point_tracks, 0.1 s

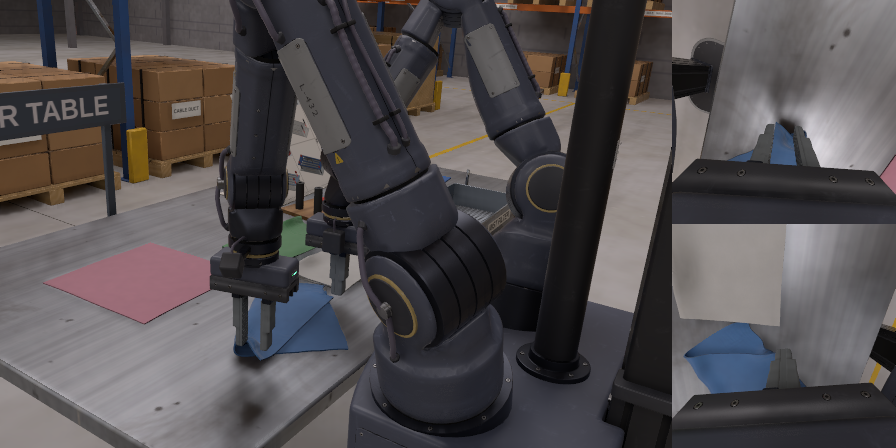R 4 108 1086, -5 94 33, 92 17 -34, 0. L -114 158 879, -5 94 33, -96 -14 26, 25. Base. Camera 491, 5 -94 -33
0: (341.3, 219.8, 1.046)
1: (332.0, 284.5, 1.089)
2: (342.8, 286.9, 1.082)
10: (253.9, 256.6, 0.840)
11: (237.9, 333.5, 0.885)
12: (268.1, 339.6, 0.873)
base: (0.000, 0.000, 0.000)

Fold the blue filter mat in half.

0: (341.6, 213.3, 1.042)
1: (332.4, 278.5, 1.085)
2: (343.2, 280.8, 1.078)
10: (253.9, 247.9, 0.835)
11: (237.9, 325.6, 0.880)
12: (268.3, 331.7, 0.869)
